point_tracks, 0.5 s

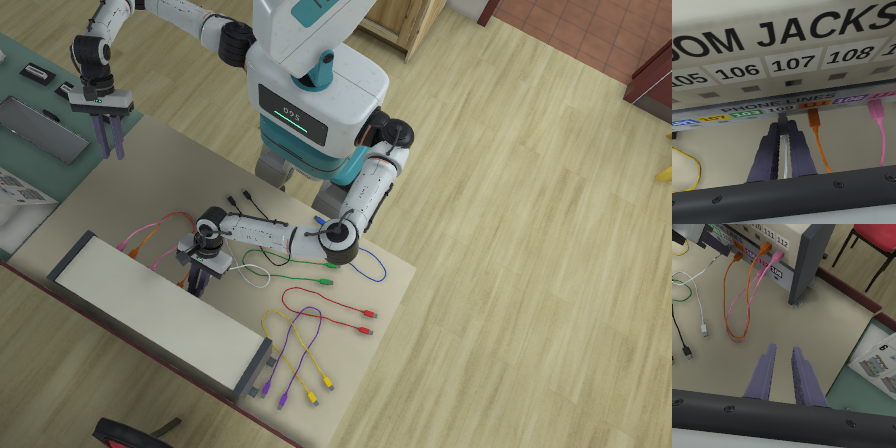R -574 -182 1153, -11 79 61, -99 -5 -12, 24. L -378 179 1204, -35 71 62, -87 -49 7, 14. Base. Camera 2099, 13 -37 -92
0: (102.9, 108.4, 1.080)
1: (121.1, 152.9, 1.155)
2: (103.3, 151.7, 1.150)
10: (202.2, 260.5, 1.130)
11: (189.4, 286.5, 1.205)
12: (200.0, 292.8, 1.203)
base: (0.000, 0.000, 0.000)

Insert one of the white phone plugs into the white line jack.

0: (102.6, 108.6, 1.080)
1: (120.9, 153.0, 1.155)
2: (103.0, 151.9, 1.150)
10: (198.4, 265.9, 1.125)
11: (187.8, 293.0, 1.199)
12: (194.1, 296.8, 1.198)
